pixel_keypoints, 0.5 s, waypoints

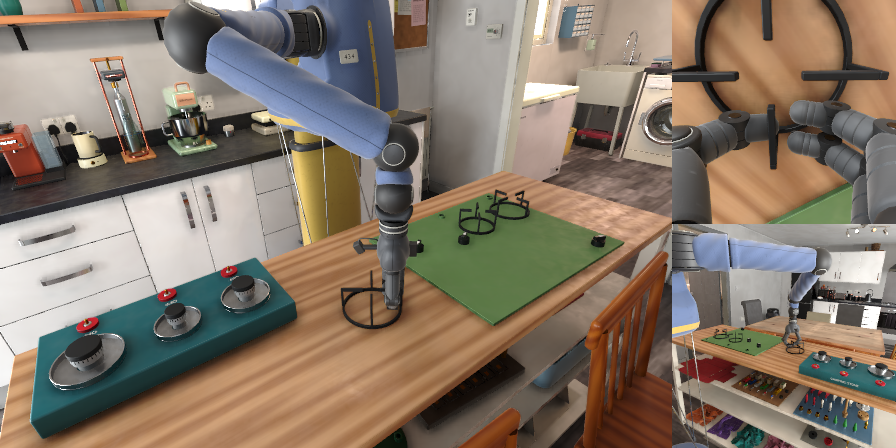R 132 173 859, 6 88 47, 15 -47 87, 8, tips 0 -16 159, 15 14 160, -15 14 160. Base. Camera 584, -7 -88 -47

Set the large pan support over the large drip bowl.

R557544490557618484556601497t500495500i500507501m500507500 B500500500
